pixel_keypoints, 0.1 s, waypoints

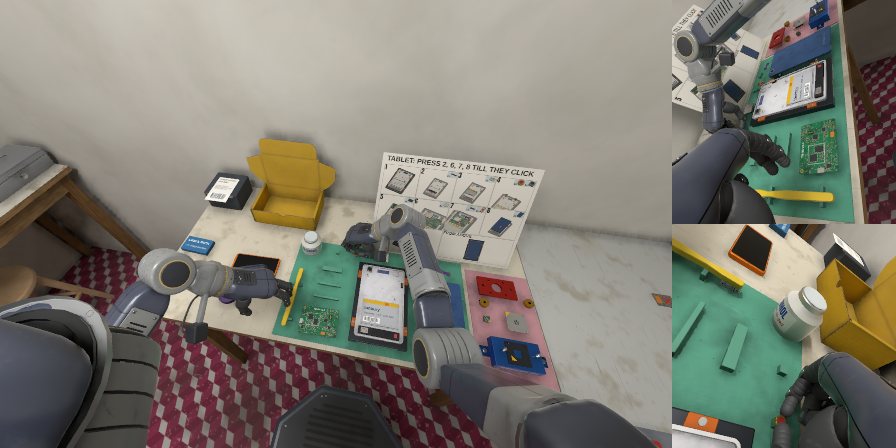R 64 95 811, 0 63 78, -90 -34 27, 0, tips 17 34 106, 19 56 108, 7 43 72, -10 40 64, -21 39 58. L -157 186 589, 1 63 78, -94 26 -21, 71, tips 15 -4 124, 24 -89 126, 6 -90 125, -10 -40 66, -22 -39 59. Base. Camera 697, 0 -63 -78

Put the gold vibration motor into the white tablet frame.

R523504479525542480516536483t501504498i501496498m500500496r500500497l501500498 L417584499410631497452609501t500500500i500500500m500500500r500500500l500500500 B500500500
